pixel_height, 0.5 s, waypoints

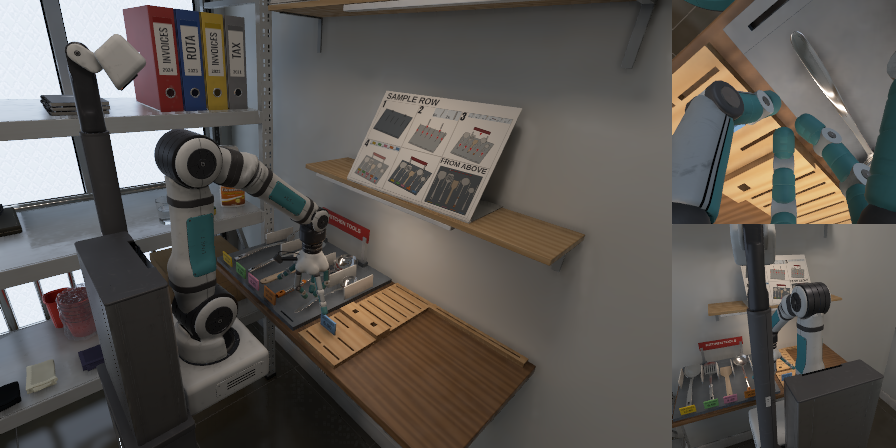R -41 661 953, -1 100 0, 75 0 66, 19, tips 0 -18 146, 111 -36 131, 10 14 147, -10 14 147, -113 -37 129. Base. Camera 748, 2 41 91, 100 -6 0

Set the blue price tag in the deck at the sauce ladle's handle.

R328311065499501499501t500500500i503499497m500500500r499500500l501500501 B500500500
